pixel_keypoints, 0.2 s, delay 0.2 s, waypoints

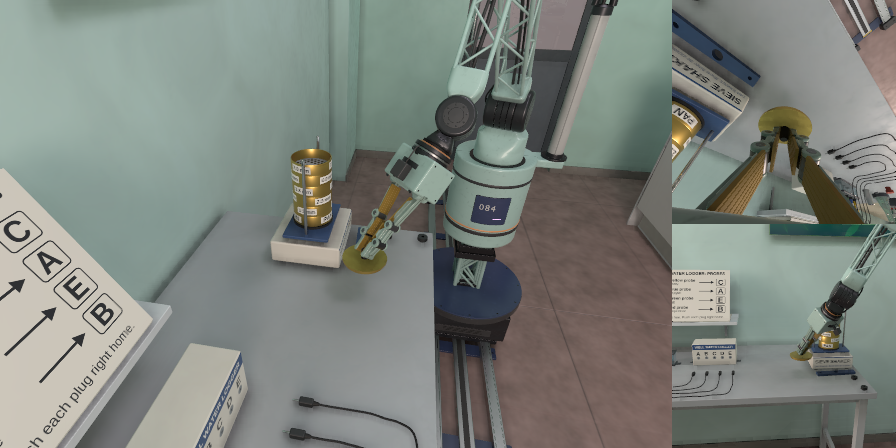R 75 51 925, -54 81 22, 44 50 -75, 16. Base. Camera 701, 0 -83 -55

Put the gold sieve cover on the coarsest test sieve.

R558404490526466487530472500 B501500500
